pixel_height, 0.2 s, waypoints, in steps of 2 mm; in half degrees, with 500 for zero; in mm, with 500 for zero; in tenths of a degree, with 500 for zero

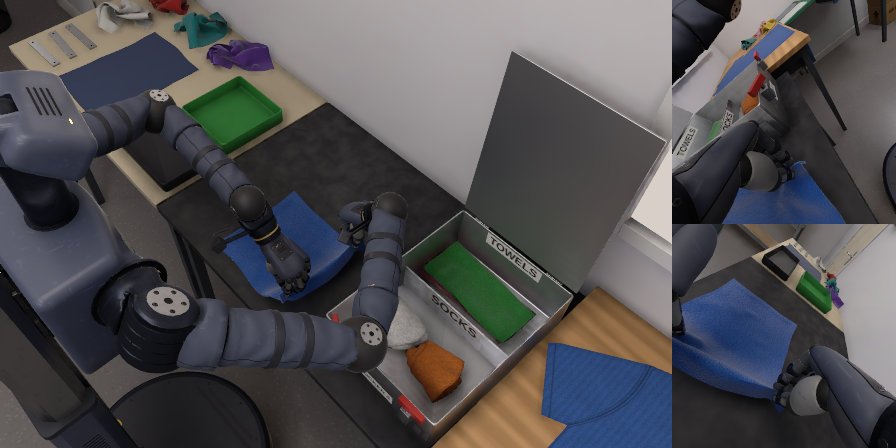R 24 1180 862, 2 100 -3, -60 3 80, 0, tips 15 37 125, 21 52 126, 5 54 126, -12 47 122, -28 49 109. L -121 1179 731, 3 100 -2, -73 4 69, 0, tips 14 -37 126, 21 -52 126, 3 -49 125, -13 -47 121, -28 -49 109. Base. Camera 2062, -1 79 61, 100 1 0

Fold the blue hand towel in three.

R351244432486500490499t503535483i498481491m500489495r500500500l500500500 L286292432489500488500t505465483i498520491m501508496r500500501l500500500 B499500500
